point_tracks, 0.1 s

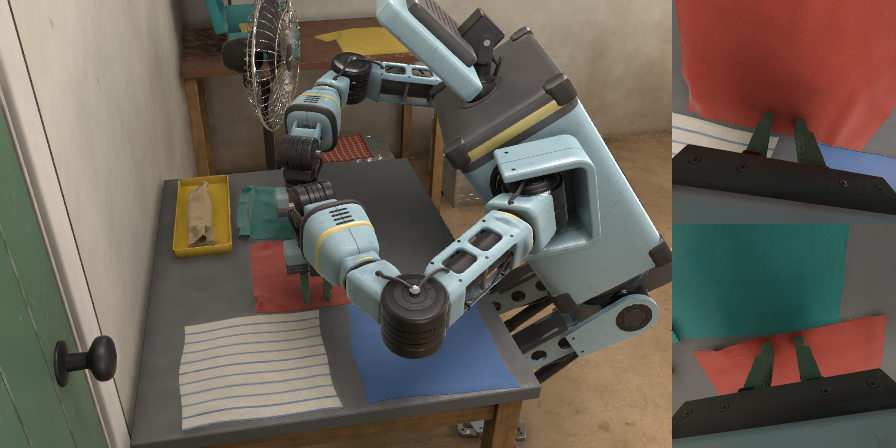R -70 31 1427, 2 85 53, 98 -11 13, 28. L -37 139 1252, 2 85 52, 98 -11 14, 29. Base. Camera 1554, -2 -85 -53
0: (300.4, 189.5, 1.364)
1: (292.6, 238.3, 1.424)
2: (313.9, 235.8, 1.431)
10: (313.5, 242.7, 1.190)
11: (328.1, 292.9, 1.256)
12: (303.2, 295.9, 1.249)
base: (0.000, 0.000, 0.000)

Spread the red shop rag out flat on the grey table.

0: (300.5, 190.8, 1.366)
1: (292.7, 239.5, 1.426)
2: (314.0, 237.0, 1.432)
10: (313.5, 244.1, 1.191)
11: (328.2, 294.1, 1.257)
12: (303.3, 297.2, 1.251)
